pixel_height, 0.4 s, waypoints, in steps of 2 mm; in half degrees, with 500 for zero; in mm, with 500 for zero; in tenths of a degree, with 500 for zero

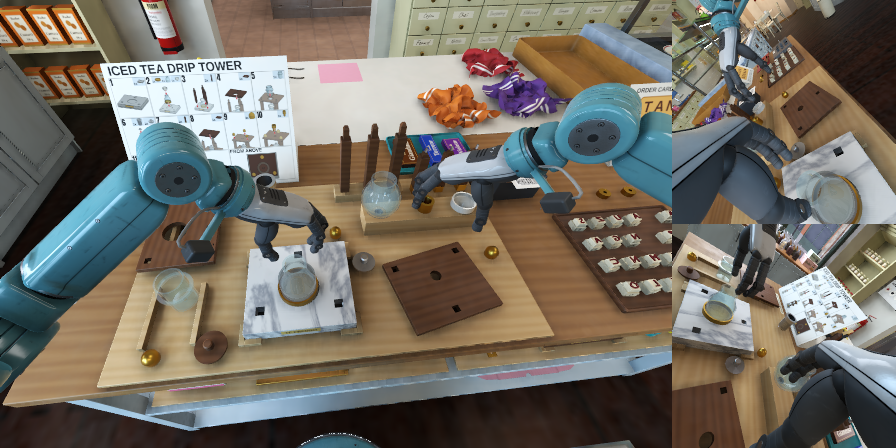R 189 377 332, 0 100 0, -83 1 56, 88, tips 15 -4 124, 24 99 125, 6 99 125. L -69 399 272, 0 100 0, -93 0 -36, 49, tips 15 -15 124, 24 -79 125, 6 -79 125. Base. Camera 1319, 0 78 63, 100 0 0

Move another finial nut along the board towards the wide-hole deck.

R447211471500500500501t500500500i500500500m500501500 L310223459501500499493t500495500i500505500m500505500
